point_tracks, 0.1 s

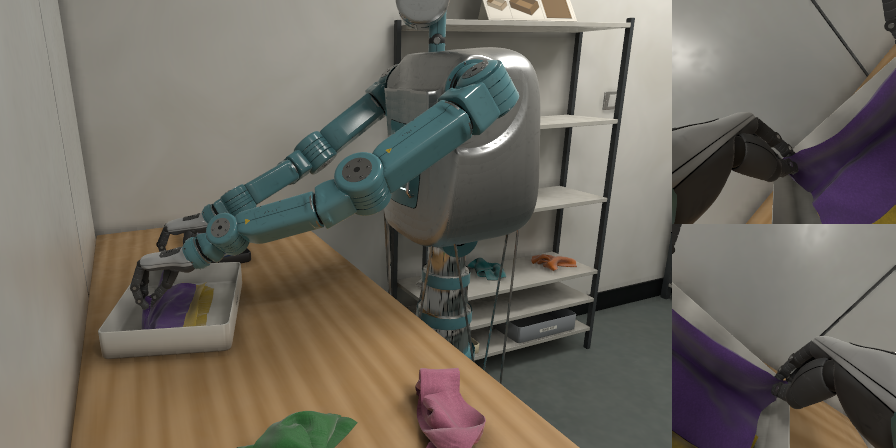R -407 89 1270, -39 90 22, -92 -35 -20, 0, tips 17 43 123, 22 56 125, 4 51 124. L -381 155 1046, -38 90 22, 92 34 20, 0, tips 16 -41 125, 24 -52 126, 3 -46 124. Base. Camera 532, -2 -96 -29
0: (184.9, 215.1, 1.244)
1: (173.0, 260.5, 1.272)
2: (165.0, 257.8, 1.268)
3: (0.017, 0.043, 0.123)
4: (0.022, 0.056, 0.125)
5: (0.004, 0.051, 0.124)
10: (164.6, 247.0, 1.020)
11: (151.0, 301.3, 1.048)
12: (141.2, 298.2, 1.044)
13: (0.016, -0.041, 0.125)
14: (0.024, -0.052, 0.126)
15: (0.003, -0.046, 0.124)
base: (0.000, 0.000, 0.000)

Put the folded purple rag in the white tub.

0: (186.3, 215.8, 1.245)
1: (174.5, 261.1, 1.273)
2: (166.5, 258.4, 1.269)
3: (0.018, 0.064, 0.113)
4: (0.020, 0.041, 0.119)
5: (0.004, 0.047, 0.122)
10: (166.7, 247.8, 1.021)
11: (153.0, 302.0, 1.049)
12: (143.2, 298.9, 1.045)
13: (0.018, -0.069, 0.112)
14: (0.019, -0.033, 0.117)
15: (0.005, -0.040, 0.120)
